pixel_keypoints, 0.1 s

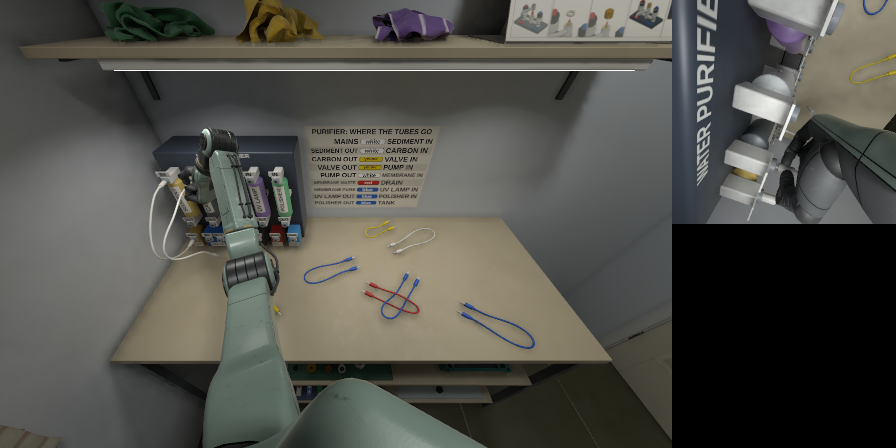R -479 -124 744, -94 -5 35, 17 80 58, 0, tips 18 44 128, 25 68 131, 8 54 75, -14 52 68. Base. Head -63 43. Camera 758, 0 -73 -68

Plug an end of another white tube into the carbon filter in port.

R379441501t508524485i505474481m500500500r500500500 B500500500 E501500
